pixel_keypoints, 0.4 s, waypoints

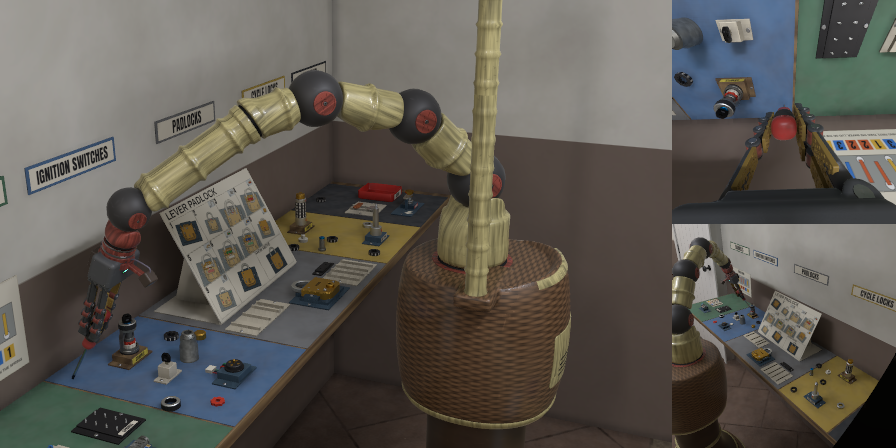R -480 202 1665, -34 83 45, -37 32 -87, 31. Base. Camera 892, 0 -94 -34

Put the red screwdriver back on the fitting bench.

R292623505297692499283708503 B500500500
